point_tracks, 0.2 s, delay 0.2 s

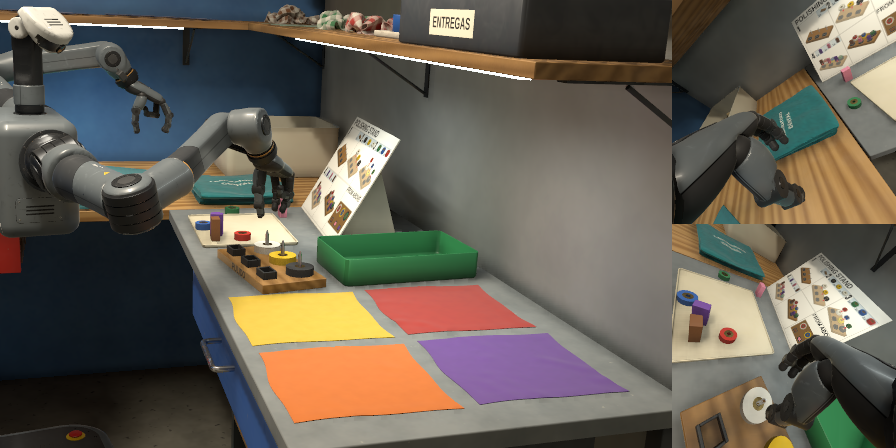R -146 -35 1897, -5 97 24, 50 -18 85, 52, tips 17 13 123, 27 81 125, 6 81 125, -13 41 67. L -517 -269 2396, -4 97 25, -87 9 -48, 65, tips 17 -6 124, 27 -87 124, 6 -88 124, -13 -40 67. Base. Camera 549, 5 -97 -24
0: (270.6, 153.6, 1.868)
1: (259.6, 209.9, 1.866)
2: (278.0, 204.4, 1.927)
3: (0.017, 0.013, 0.123)
4: (0.027, 0.081, 0.125)
5: (0.006, 0.081, 0.125)
6: (-0.013, 0.041, 0.067)
10: (149.7, 83.7, 2.366)
11: (135.4, 127.4, 2.376)
12: (164.9, 126.4, 2.417)
13: (0.017, -0.006, 0.124)
14: (0.027, -0.087, 0.124)
15: (0.006, -0.088, 0.124)
16: (-0.013, -0.040, 0.067)
base: (0.000, 0.000, 0.000)

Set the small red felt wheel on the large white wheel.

0: (257.2, 147.0, 1.943)
1: (248.1, 201.4, 1.940)
2: (263.3, 195.9, 2.004)
3: (0.017, 0.012, 0.123)
4: (0.026, 0.081, 0.125)
10: (149.7, 83.7, 2.367)
11: (135.5, 127.4, 2.376)
12: (164.8, 126.4, 2.417)
14: (0.028, -0.087, 0.124)
